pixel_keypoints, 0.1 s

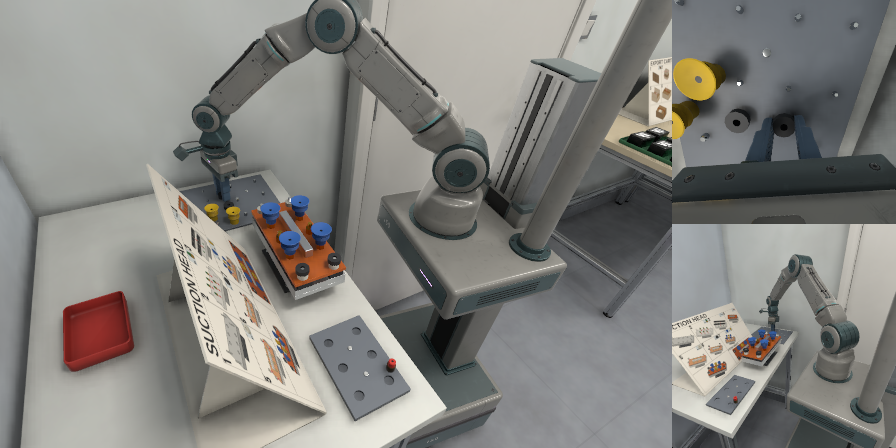R -304 -83 1022, -7 77 63, -64 -52 57, 24. Base. Camera 621, 7 -77 -63

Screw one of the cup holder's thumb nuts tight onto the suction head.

R381390494389453502385447488 B500500500
